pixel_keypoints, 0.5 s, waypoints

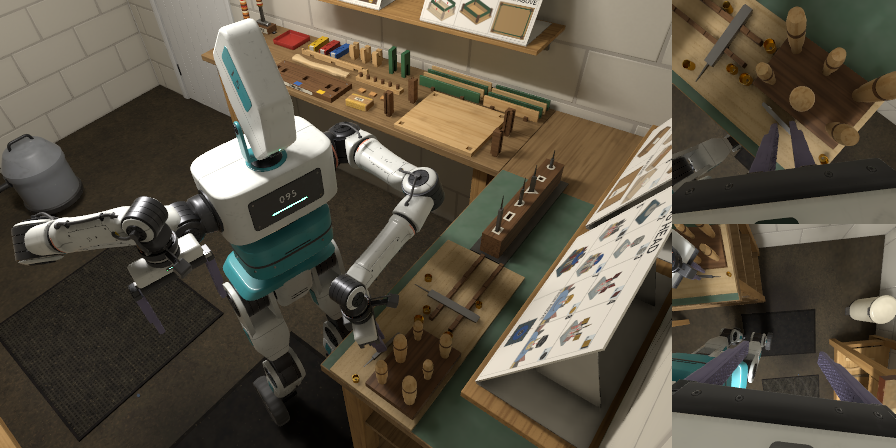R -299 173 1056, 10 70 71, -81 47 -35, 128. L 110 295 1282, 33 58 74, 12 75 -65, 21. Base. Camera 1182, -10 -70 -71

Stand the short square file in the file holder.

R336568500 L521661485544686494532671492 B500500500
